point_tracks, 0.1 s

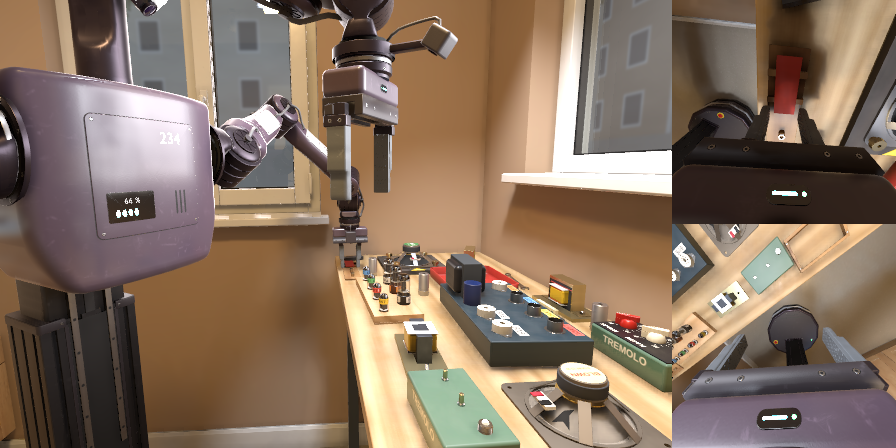R 33 -45 431, 1 99 15, -46 14 -88, 110. L 47 130 1208, 2 99 15, 100 -3 5, 40. Base. Camera 338, -2 -99 -15
0: (362.5, 77.7, 0.413)
1: (382.2, 182.3, 0.488)
2: (337.6, 187.9, 0.374)
10: (348.6, 226.6, 1.190)
11: (358.4, 262.2, 1.209)
12: (340.2, 262.9, 1.206)
base: (0.000, 0.000, 0.000)

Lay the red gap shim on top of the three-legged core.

0: (362.3, 77.7, 0.413)
1: (382.1, 182.3, 0.488)
2: (337.4, 188.0, 0.374)
10: (348.5, 227.4, 1.190)
11: (358.3, 262.9, 1.209)
12: (340.1, 263.6, 1.206)
